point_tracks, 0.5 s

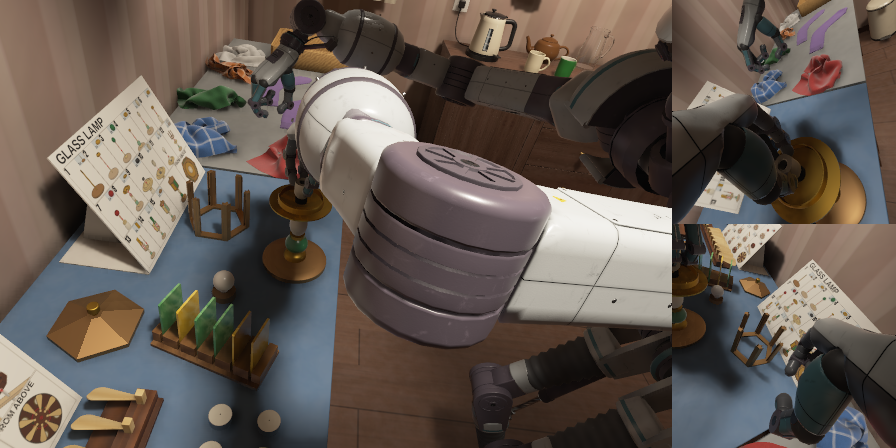R -166 -282 1159, -10 80 59, -75 33 -58, 16, tips 24 33 134, 25 83 136, 9 54 93. L -67 -88 921, -19 79 59, 48 60 -65, 22, tips 22 -35 153, 33 -77 154, 9 -76 154. Base. Camera 1481, 14 -78 -61
0: (271.9, 67.3, 1.088)
1: (276.6, 112.8, 1.169)
2: (265.2, 115.4, 1.148)
3: (0.024, 0.033, 0.134)
4: (0.025, 0.083, 0.136)
5: (0.009, 0.054, 0.093)
10: (311.3, 127.0, 0.850)
11: (306.6, 185.7, 0.907)
12: (297.9, 174.8, 0.934)
13: (0.022, -0.035, 0.153)
14: (0.033, -0.077, 0.154)
15: (0.009, -0.076, 0.154)
base: (0.000, 0.000, 0.000)

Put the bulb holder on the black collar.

0: (271.5, 67.5, 1.090)
1: (276.3, 112.9, 1.170)
2: (264.9, 115.5, 1.149)
3: (0.024, 0.033, 0.133)
10: (309.7, 129.3, 0.850)
11: (300.2, 184.8, 0.914)
12: (302.3, 177.8, 0.935)
13: (0.024, -0.062, 0.144)
14: (0.032, -0.066, 0.151)
15: (0.008, -0.062, 0.148)
